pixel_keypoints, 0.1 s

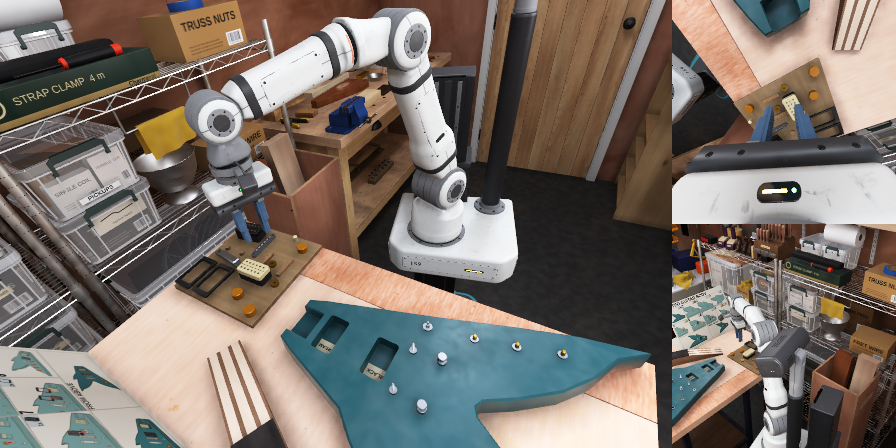R -153 12 649, 14 78 61, -80 46 -39, 29. Base. Camera 561, -13 -78 -61

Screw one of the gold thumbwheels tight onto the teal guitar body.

R403443523
